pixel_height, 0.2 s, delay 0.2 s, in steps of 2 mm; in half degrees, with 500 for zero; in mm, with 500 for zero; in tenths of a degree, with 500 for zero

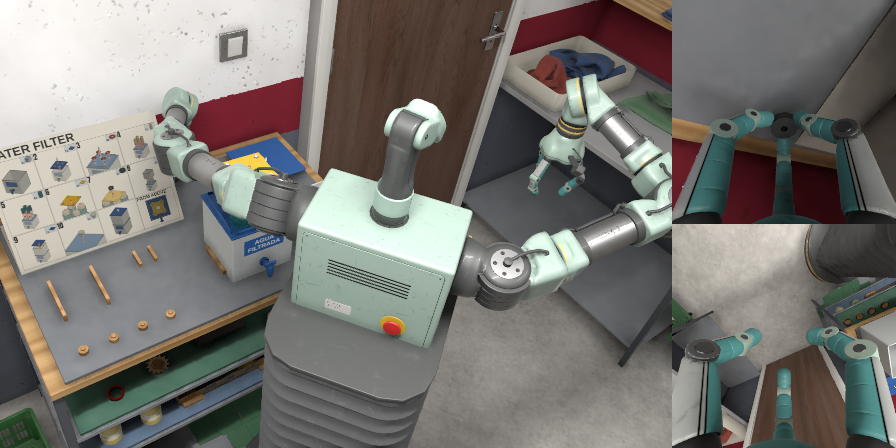R 582 907 1148, 0 100 0, -91 0 42, 59, tips 0 -38 146, 32 18 146, -33 19 146. L -331 1227 1447, -13 99 -5, 0 -5 -100, 26, tips 0 20 146, 18 -11 146, -18 -11 146. Base. Camera 2065, 7 68 73, 99 -11 0

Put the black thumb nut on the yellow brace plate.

R545184579500500500499t500500500i500500500m500501500 L186152457500501500485t500492497i491505497m510506495 B500500500
